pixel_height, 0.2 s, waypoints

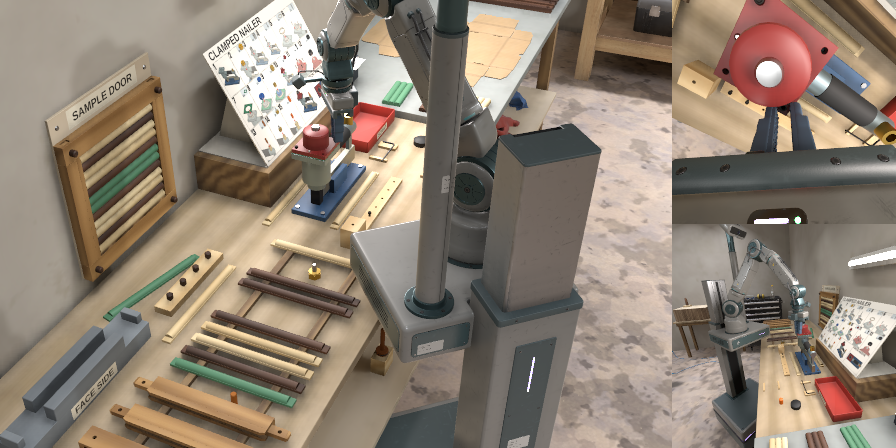R -2 988 1689, 0 100 0, -25 0 97, 13. Base. Camera 1179, 0 59 81, 100 1 0

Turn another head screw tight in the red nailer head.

R336133191500442500500 B500500500
